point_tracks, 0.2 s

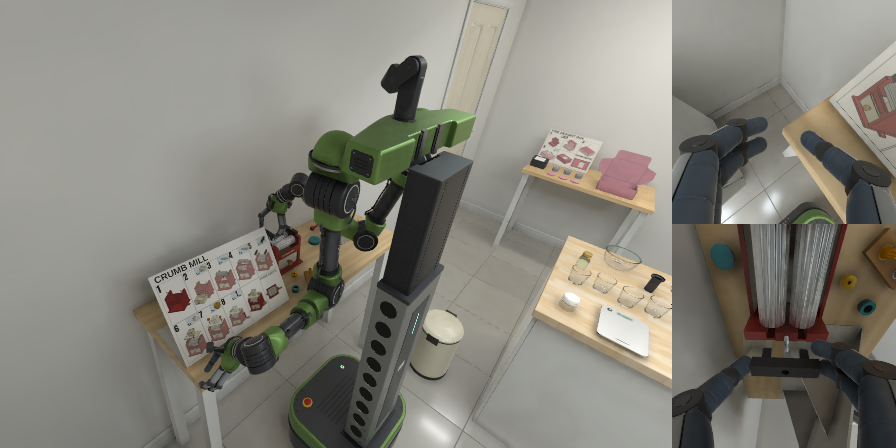R -268 29 1390, -31 91 26, 84 39 -38, 61, tips 0 -40 146, 12 35 146, -12 41 147. L -368 436 993, -71 65 27, -19 -55 82, 32, tips 0 25 145, 12 -24 146, -12 -24 147. Base. Camera 981, 11 -84 -53
0: (276.4, 202.5, 1.359)
1: (260.8, 226.3, 1.405)
2: (276.1, 234.4, 1.375)
3: (0.000, -0.040, 0.146)
4: (0.012, 0.035, 0.146)
5: (-0.012, 0.041, 0.147)
10: (233.2, 351.9, 0.961)
11: (207.8, 366.9, 1.014)
12: (205.8, 383.4, 0.972)
13: (0.000, 0.025, 0.145)
14: (0.012, -0.024, 0.146)
15: (-0.012, -0.024, 0.147)
base: (0.000, 0.000, 0.000)

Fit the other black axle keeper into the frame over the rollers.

0: (276.4, 203.4, 1.360)
1: (262.2, 227.8, 1.404)
2: (274.7, 234.4, 1.379)
3: (0.000, -0.036, 0.145)
5: (-0.012, 0.035, 0.146)
10: (233.3, 351.8, 0.961)
11: (207.8, 366.9, 1.014)
12: (205.8, 383.2, 0.972)
14: (0.012, -0.025, 0.146)
